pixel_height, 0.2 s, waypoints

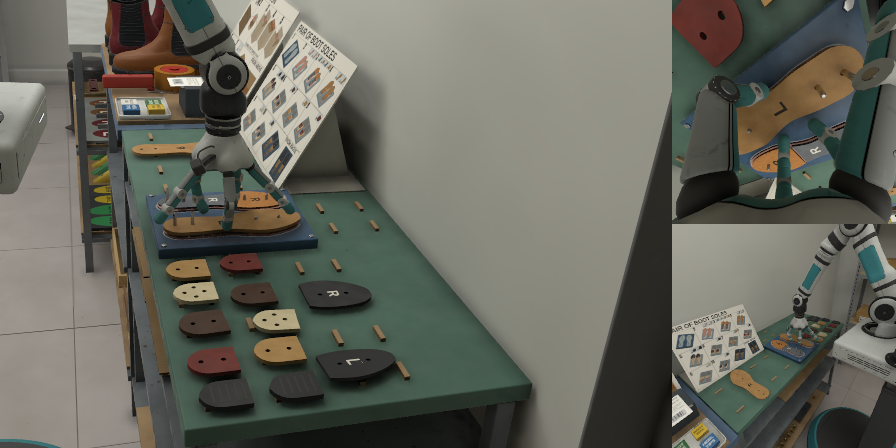R -154 591 1281, 1 100 -1, -33 1 94, 67, tips 0 -41 147, 112 -37 129, 24 33 147, -24 34 146, -113 -37 129. Base. Camera 641, 3 42 91, 100 -8 0

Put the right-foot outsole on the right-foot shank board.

R221205061t500500500i500500500m500500500r500500500l501500500 B500500500
